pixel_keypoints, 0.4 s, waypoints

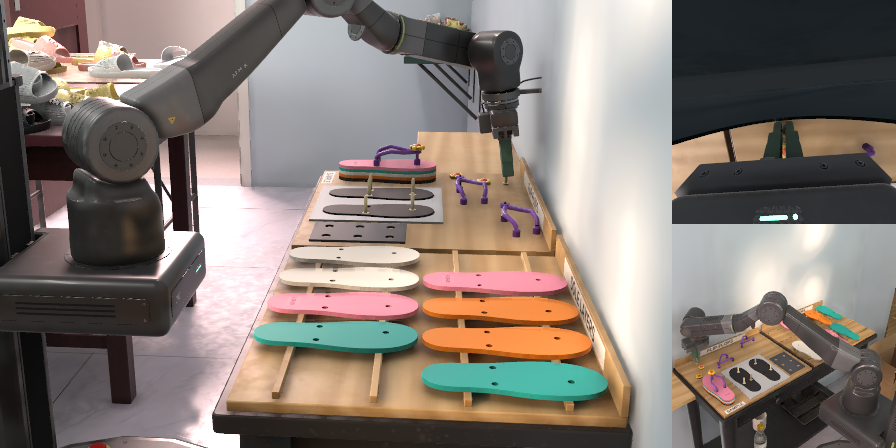R 326 -104 1735, 14 95 28, -10 29 -95, 4. Base. Camera 459, -1 -96 -30

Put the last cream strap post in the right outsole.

R656300488661393487662396490 B500500500
